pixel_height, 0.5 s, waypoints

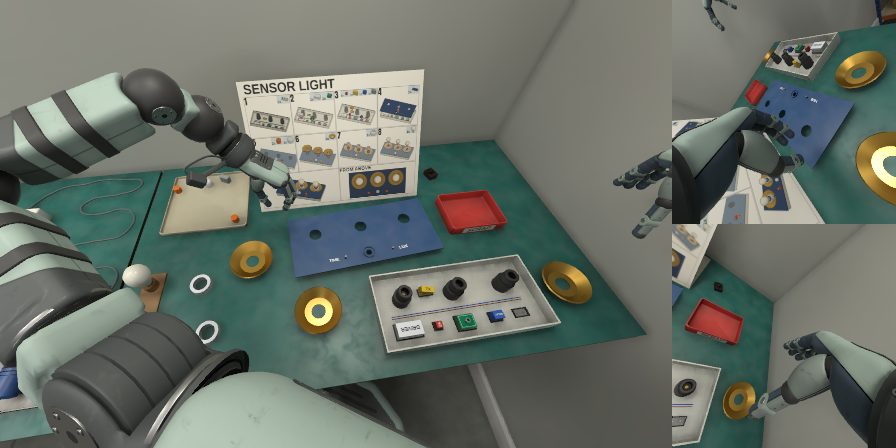R 422 288 242, 0 100 0, 37 0 93, 81, tips 13 -10 103, 18 89 104, 3 90 105, -11 90 102. L -123 419 356, -2 100 -4, -100 -2 3, 23, tips 12 -21 104, 20 -57 106, 5 -57 106, -8 -34 56. Base. Head 22 54. Camera 546, 0 81 58, 100 0 0

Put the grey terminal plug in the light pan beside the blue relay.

R632203259500500500500 L234166133503433501499t500500500i500500500m500500500r500500500 B500500500
